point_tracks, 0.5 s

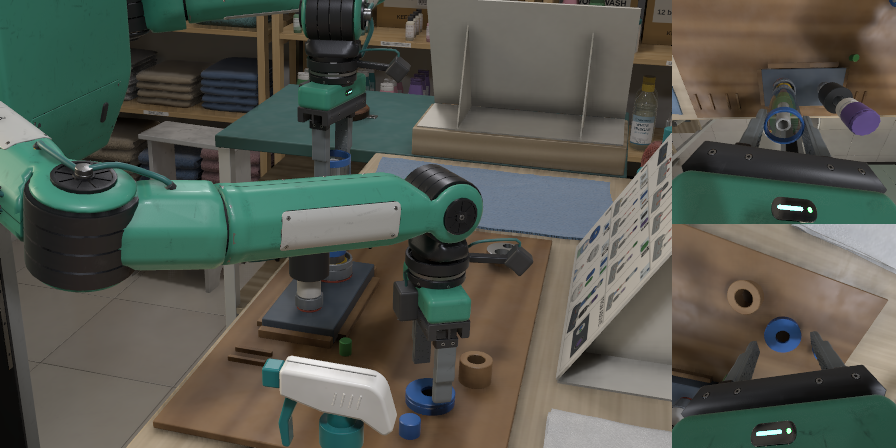R 110 170 1056, 0 92 39, 18 38 -91, 74. L -5 -82 1270, -1 92 39, -47 34 -81, 49. Base. Camera 619, 1 -92 -39
0: (435.2, 277.0, 1.010)
1: (419.5, 349.9, 1.099)
2: (442.3, 392.8, 1.014)
10: (331.9, 79.1, 1.224)
11: (319.3, 171.4, 1.242)
12: (343.1, 157.0, 1.299)
base: (0.000, 0.000, 0.000)

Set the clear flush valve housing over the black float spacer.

0: (435.1, 277.0, 1.010)
1: (419.4, 349.8, 1.099)
2: (442.2, 392.9, 1.014)
10: (331.6, 102.0, 1.236)
11: (321.0, 192.0, 1.258)
12: (341.3, 179.0, 1.306)
